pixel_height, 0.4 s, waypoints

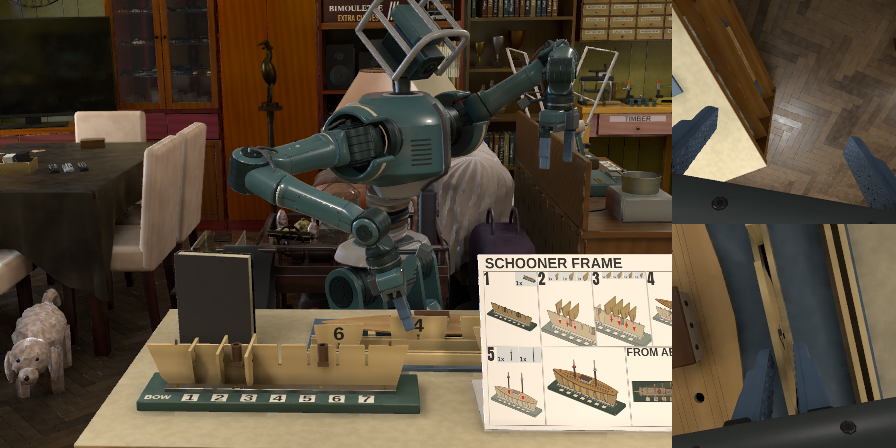R 134 600 1548, 34 94 -2, -8 0 -100, 18. L 518 350 1942, 0 100 0, 64 0 77, 110. Base. Camera 667, 0 25 97, 100 2 0

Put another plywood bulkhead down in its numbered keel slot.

R407321067499499501482 B500500500
